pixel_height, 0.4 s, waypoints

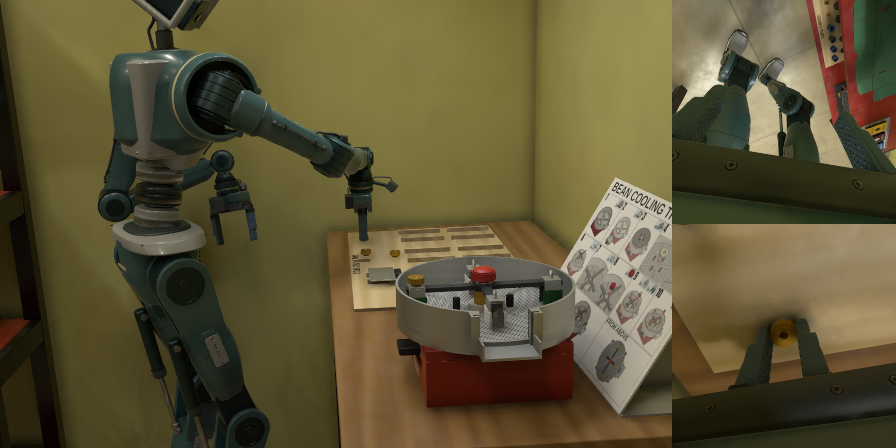R 49 524 1987, 1 100 -1, 3 -1 -100, 25. L -293 512 1968, 13 97 -20, 83 -22 -52, 110. Base. Camera 549, -1 24 97, 100 5 0

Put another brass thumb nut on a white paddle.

R362226046500500500489
